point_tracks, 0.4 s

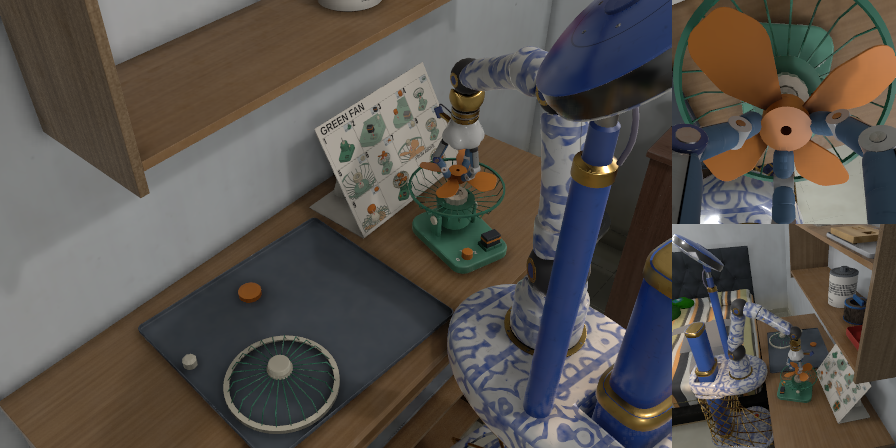R 285 -120 1636, 5 74 67, 100 -4 -2, 33, tips 0 -27 147, 25 16 147, -15 8 145. Base. Camera 1190, -4 -76 -65
0: (462.8, 127.7, 1.555)
1: (447.2, 171.3, 1.636)
2: (470.4, 170.3, 1.635)
3: (0.000, -0.027, 0.147)
4: (0.025, 0.016, 0.147)
5: (-0.015, 0.008, 0.145)
base: (0.000, 0.000, 0.000)

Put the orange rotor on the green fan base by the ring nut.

0: (464.7, 126.9, 1.556)
1: (452.2, 170.5, 1.637)
2: (468.9, 169.8, 1.637)
3: (0.000, -0.014, 0.142)
4: (0.013, -0.001, 0.140)
5: (-0.014, 0.006, 0.144)
